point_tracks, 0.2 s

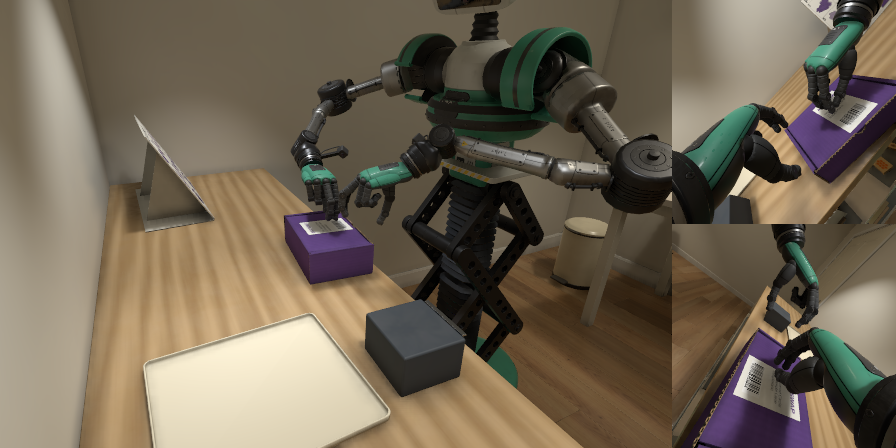R -16 -21 985, 11 99 -1, 32 -4 -95, 3, tips 16 40 123, 25 59 126, 7 58 125, -10 41 60, -22 41 53. L 59 -20 874, -27 89 38, 96 23 16, 64, tips 15 -7 125, 24 -87 126, 7 -87 125, -10 -40 66, -21 -39 60. Base. Camera 475, 1 -92 -39
0: (323.0, 165.1, 0.985)
1: (327.1, 214.5, 0.996)
2: (330.0, 214.0, 0.974)
3: (0.016, 0.040, 0.123)
4: (0.025, 0.059, 0.126)
5: (0.007, 0.058, 0.125)
6: (-0.010, 0.041, 0.060)
7: (-0.022, 0.041, 0.053)
10: (380.2, 160.9, 0.829)
11: (381.0, 218.1, 0.881)
12: (343.8, 208.9, 0.867)
13: (0.015, -0.007, 0.125)
14: (0.024, -0.087, 0.126)
15: (0.007, -0.087, 0.125)
16: (-0.010, -0.040, 0.066)
17: (-0.021, -0.039, 0.060)
base: (0.000, 0.000, 0.000)

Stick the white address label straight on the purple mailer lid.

0: (320.9, 154.2, 1.003)
1: (321.9, 203.7, 1.038)
2: (329.8, 201.4, 0.967)
3: (0.015, 0.010, 0.125)
4: (0.025, 0.078, 0.126)
5: (0.006, 0.083, 0.126)
6: (-0.010, 0.040, 0.062)
7: (-0.021, 0.039, 0.059)
10: (378.5, 161.1, 0.804)
11: (386.1, 221.7, 0.856)
12: (335.4, 208.4, 0.846)
13: (0.015, 0.008, 0.125)
14: (0.024, -0.100, 0.126)
15: (0.007, -0.101, 0.125)
16: (-0.010, -0.040, 0.065)
